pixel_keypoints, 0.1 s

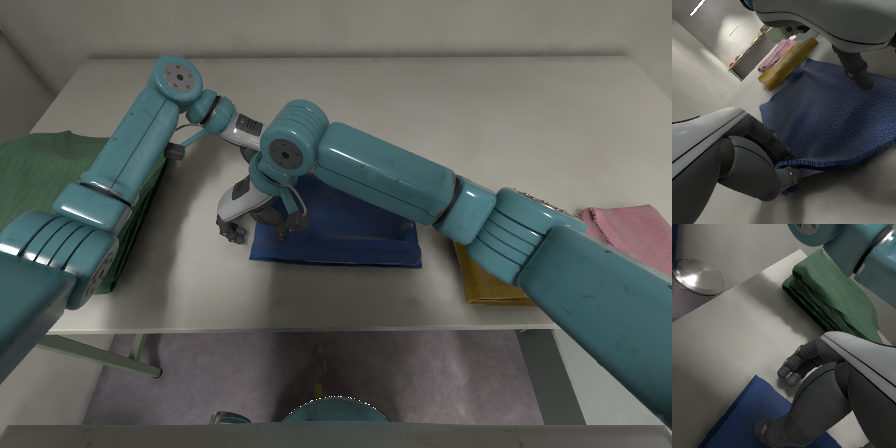R -131 20 532, 10 54 83, -99 2 11, 54, tips 15 12 124, 21 82 125, 4 81 125. L -112 -90 604, 14 54 83, -99 3 15, 0, tips 17 -43 122, 22 -58 125, 4 -53 123. Base. Head 0 57. Camera 1294, 0 -54 -84

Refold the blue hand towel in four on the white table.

R399457523444520519405521518t500500500i500500500m500500500 Lt502475488i498521490m501507497 B500500500
